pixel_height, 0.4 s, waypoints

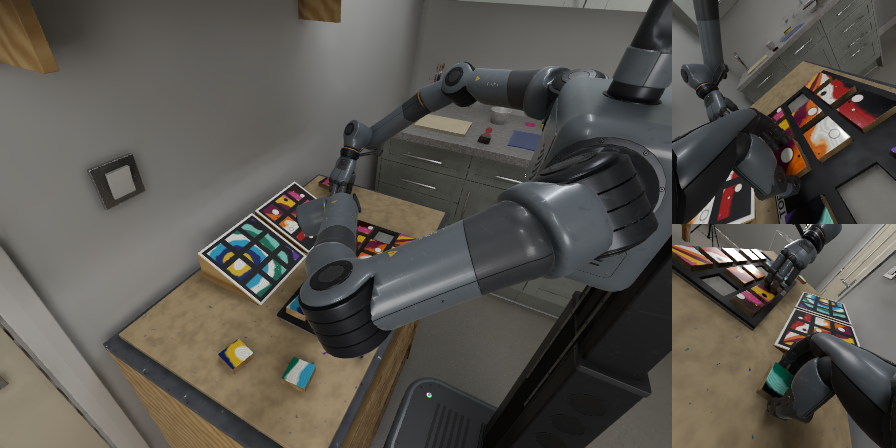R 44 609 966, 0 100 0, -49 0 -87, 45, tips 17 16 123, 26 78 125, 6 78 125, -13 40 60. L 41 599 691, 4 99 11, -47 11 -87, 46, tips 16 -14 123, 26 -77 125, 6 -77 125, -14 -43 57. Base. Camera 645, 2 60 80, 100 -3 0

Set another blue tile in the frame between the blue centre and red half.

R343190075500500500486t501513498i499493499m500492498r500501497 L344247052500500500507t500504500i500496500m500496500r500501500 B500500500
